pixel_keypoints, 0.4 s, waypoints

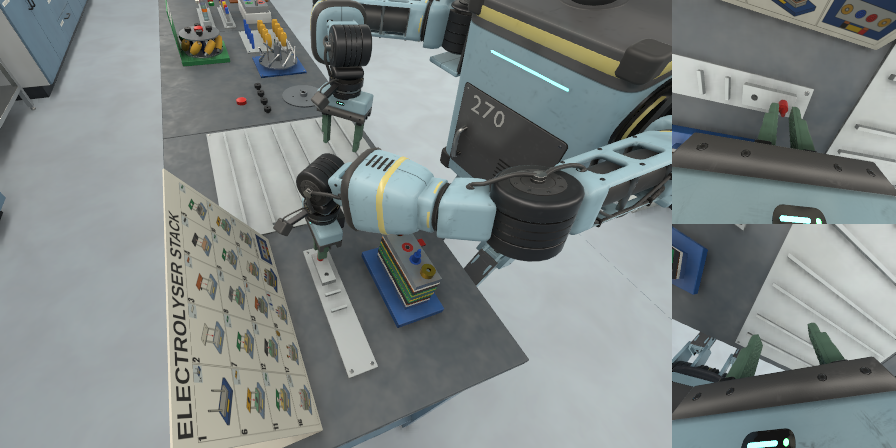R 12 -196 738, -6 65 75, -91 -35 23, 65. L -35 57 696, -6 64 76, -36 -73 58, 16. Base. Camera 619, 6 -64 -76

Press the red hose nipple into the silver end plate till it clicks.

R508302500521383501488368500 L485483500482531494485542507 B500500500
